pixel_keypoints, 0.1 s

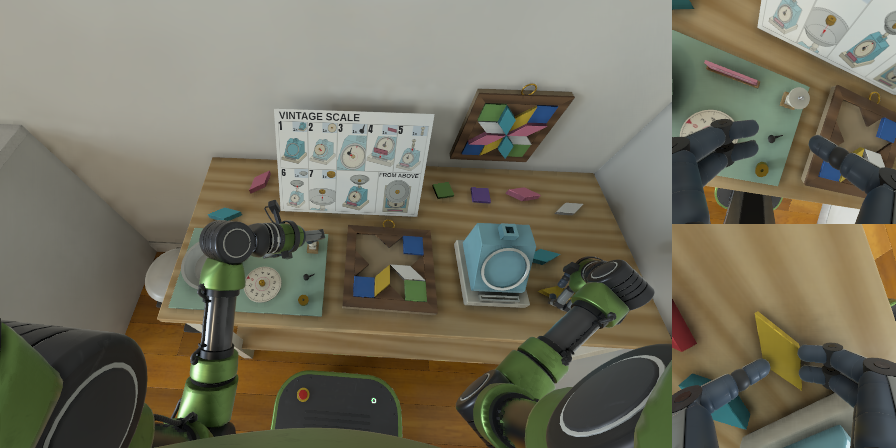R 581 180 826, 0 51 86, -53 73 -44, 27, tips 0 -22 129, 12 22 131, -12 22 131. L -93 49 763, 13 17 98, 96 -25 -8, 48, tips 0 33 130, 12 -32 131, -12 -32 131. Base. Camera 1621, 0 -51 -86

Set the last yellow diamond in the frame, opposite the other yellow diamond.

R752573492721591489719607497t500511495i500492497m500492497 L447520500475523500447535501t500500500i500500500m500500500 B500500500
